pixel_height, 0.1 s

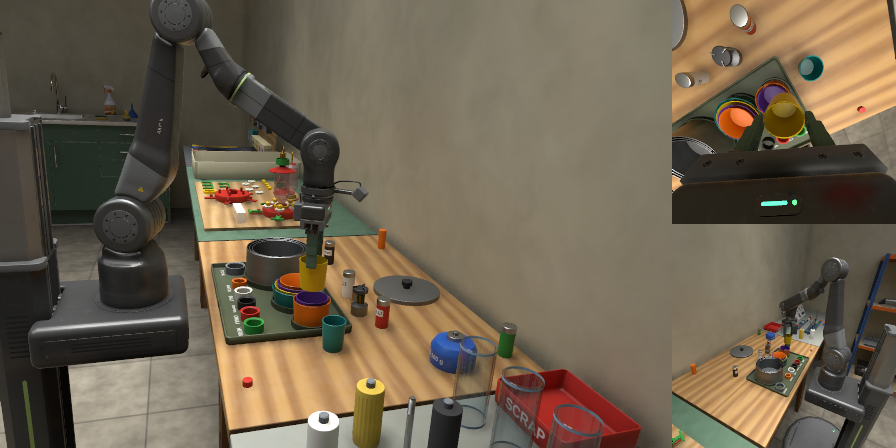R -23 362 994, 0 100 -1, -14 -1 -99, 59. Base. Camera 533, 2 28 96, 100 -6 0

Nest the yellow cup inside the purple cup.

R313258158501500500496 B500500500
